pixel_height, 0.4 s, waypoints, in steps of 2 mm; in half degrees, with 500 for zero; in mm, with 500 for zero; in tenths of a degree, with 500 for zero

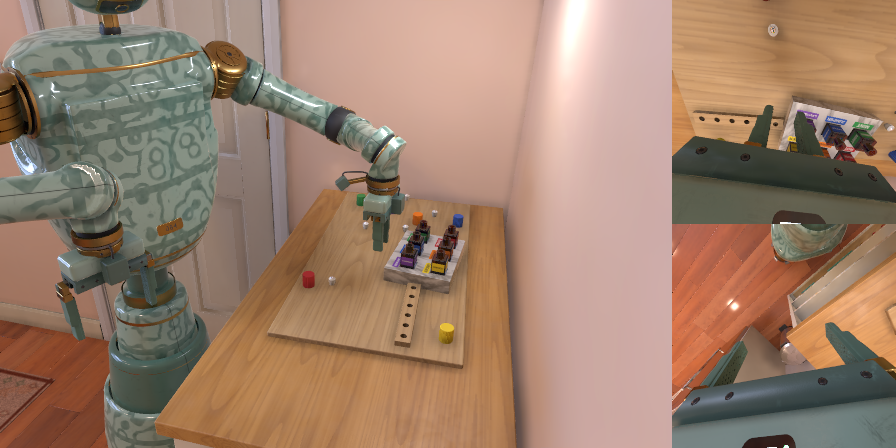R -346 498 668, 0 100 0, 66 0 75, 110. L 100 542 987, 2 100 0, 37 -1 93, 31. Base. Camera 1526, 0 45 89, 100 0 0

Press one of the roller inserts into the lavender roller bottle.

R115312514500500500500 L332265461500500502500 B500500500
